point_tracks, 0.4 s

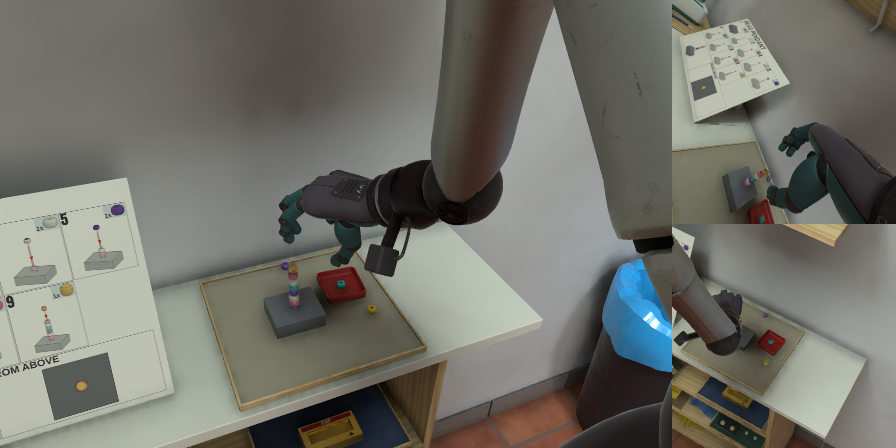R -27 27 701, -23 55 80, -84 -52 12, 52, tips 15 13 124, 24 80 125, 6 80 125, -10 40 66, -21 39 59. Camera 630, 2 -82 -57
0: (335.4, 187.7, 0.605)
1: (337.5, 258.5, 0.697)
2: (290.8, 229.2, 0.705)
3: (0.015, 0.013, 0.124)
4: (0.024, 0.080, 0.125)
5: (0.006, 0.080, 0.125)
6: (-0.010, 0.040, 0.066)
7: (-0.021, 0.039, 0.059)

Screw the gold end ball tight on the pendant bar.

0: (348.5, 197.3, 0.578)
1: (344.2, 261.7, 0.678)
2: (299.6, 226.5, 0.684)
